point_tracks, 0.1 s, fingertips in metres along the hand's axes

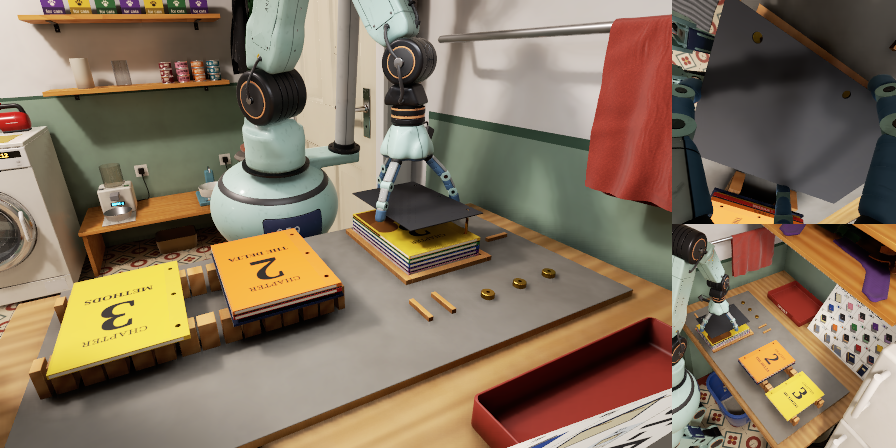R 134 -43 762, 4 91 41, 41 36 -84, 142, tips 0 -88 142, 81 45 140, -81 45 140. Base. Camera 363, -4 -92 -40
0: (406.1, 138.7, 0.713)
1: (382.6, 188.9, 0.830)
2: (429.8, 215.0, 0.694)
3 thumb: (0.000, -0.088, 0.142)
4 index: (0.081, 0.045, 0.140)
5 middle: (-0.081, 0.045, 0.140)
base: (0.000, 0.000, 0.000)

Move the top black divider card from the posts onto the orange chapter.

0: (404.2, 139.0, 0.710)
1: (380.9, 189.3, 0.827)
2: (427.9, 215.6, 0.691)
3 thumb: (0.000, -0.084, 0.144)
4 index: (0.069, 0.041, 0.146)
5 middle: (-0.068, 0.040, 0.146)
